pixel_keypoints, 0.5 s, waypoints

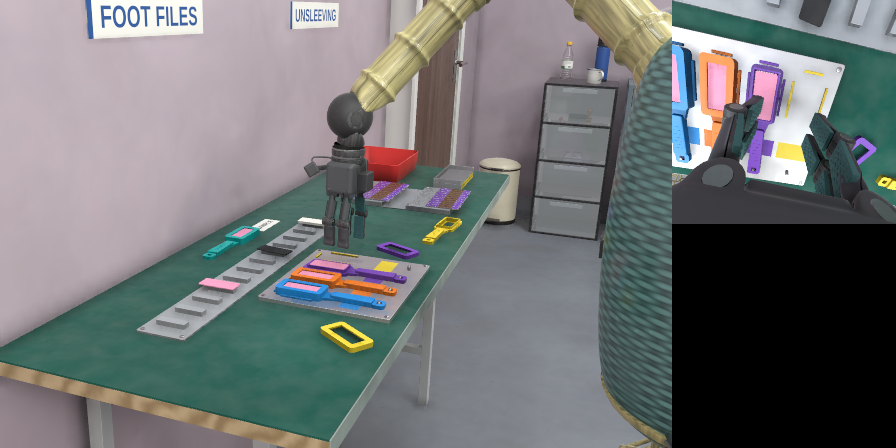R 17 19 1409, -4 96 29, 44 -25 86, 61. Camera 503, 3 -96 -29

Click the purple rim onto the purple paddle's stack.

R562415574549503580570493565
